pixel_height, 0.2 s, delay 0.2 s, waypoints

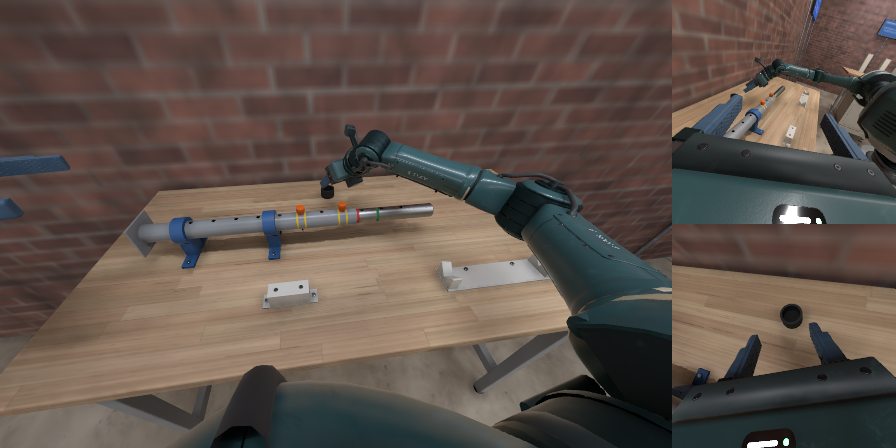R -3 334 592, -40 69 60, 84 1 54, 68. L -368 138 237, 91 7 41, 41 -1 -91, 110. Base. Camera 432, 0 65 76, 100 0 0

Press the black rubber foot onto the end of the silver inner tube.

R332179079510501506503 L029182294 B499500500
